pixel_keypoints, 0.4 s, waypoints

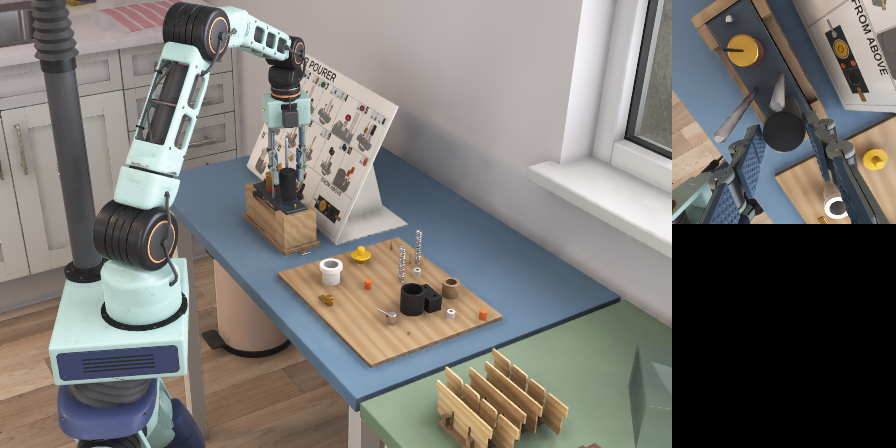R -109 -115 1967, -1 87 49, 96 -13 24, 42. Base. Camera 1001, 1 -88 -48

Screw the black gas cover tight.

R452347502445428493459412510 B500500500
